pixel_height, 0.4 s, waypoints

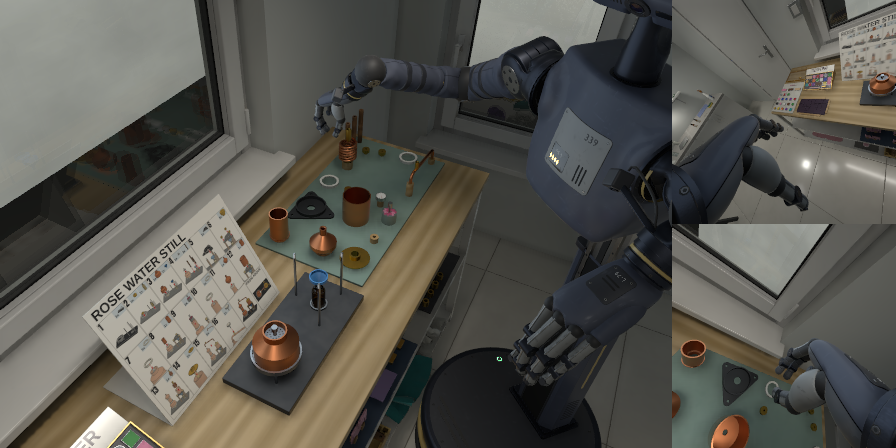R -3 795 1263, 0 100 0, -80 0 61, 19, tips 15 30 124, 24 64 125, 6 64 125, -10 40 66, -21 39 60. L 281 557 410, 0 100 0, 94 0 33, 96, tips 15 12 123, 21 -106 124, 4 -106 125, -13 -107 122, -28 -104 102. Base. Camera 1077, 1 66 75, 100 -2 0

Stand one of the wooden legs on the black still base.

R339117240501535500501t500500501m500501500r500500499l500500500 L559344521500500500500 B500500500
